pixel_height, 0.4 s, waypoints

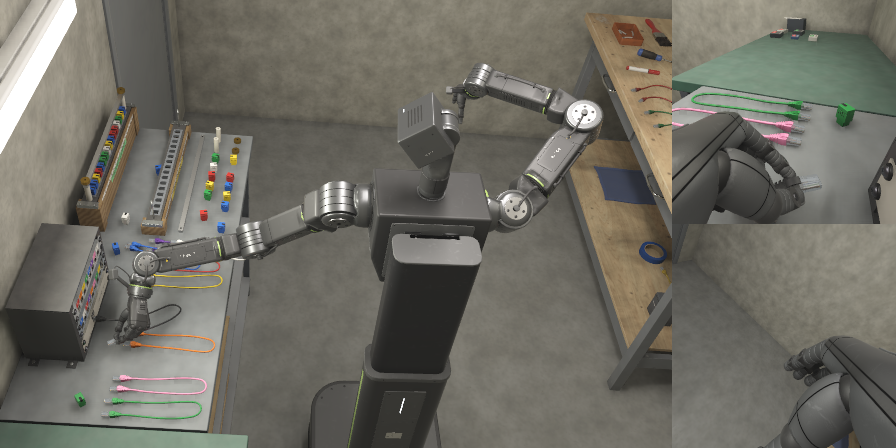R 465 1234 1715, 0 100 0, -2 0 100, 81, tips 13 -10 103, 18 89 104, 3 90 105, -11 90 102, -24 88 86. L -434 1543 1062, -57 74 -37, -54 0 84, 2, tips 12 -29 104, 14 -49 105, 5 -37 55, -8 -34 49, -18 -34 44. Base. Camera 1588, 6 71 70, 100 -8 0

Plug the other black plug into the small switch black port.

R457110354500500500500 L117298077501532499498t503479491i504521490m500500499r499499499l500499499 B500500500
